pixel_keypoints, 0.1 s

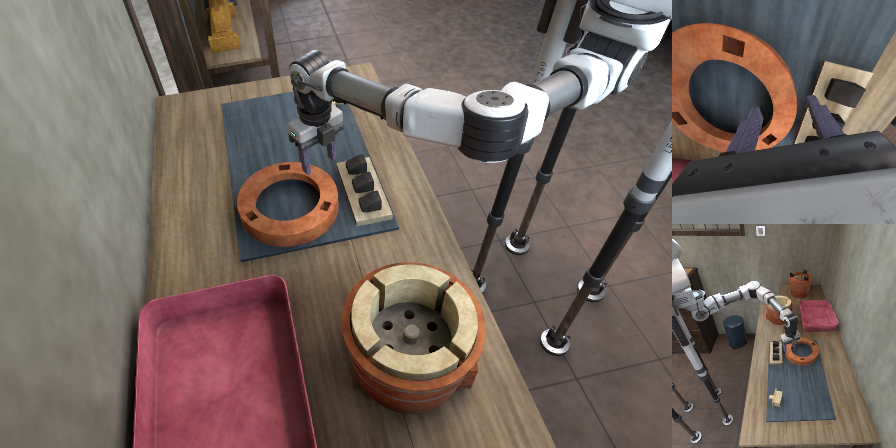R -38 -141 1089, 4 65 76, 78 -49 38, 60. Base. Camera 834, -5 -65 -76

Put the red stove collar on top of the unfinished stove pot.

R478357520469431520496407518
